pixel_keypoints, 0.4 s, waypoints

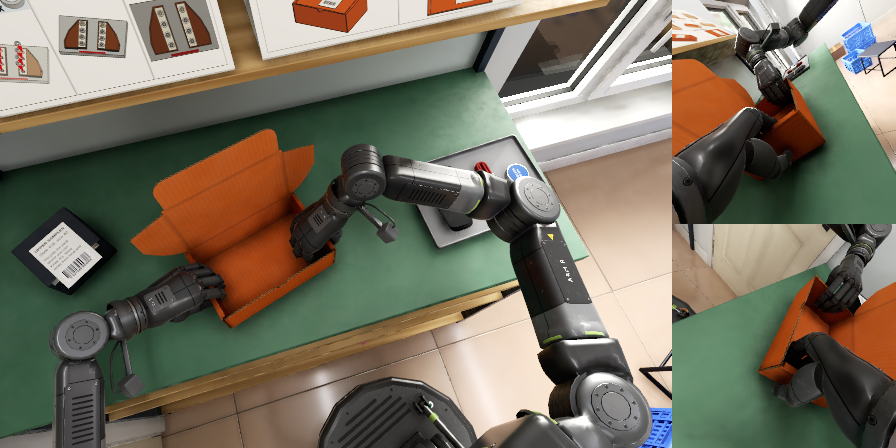R -28 50 814, 5 34 94, -84 52 -15, 26, tips 15 27 124, 21 68 125, 4 68 126, -13 68 122, -28 70 109. L -232 142 756, 27 17 95, -77 63 11, 8, tips 15 -39 121, 20 -63 125, 4 -63 124, -13 -64 122, -28 -73 109. Base. Camera 1652, 3 -39 -92

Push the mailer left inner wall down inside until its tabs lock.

R481468414505490430468522422t500479500i500519500m500519500r500519500l500520500 L328604436363618447383591446t500518502i500485500m500485500r500484499l500491500 B500500500
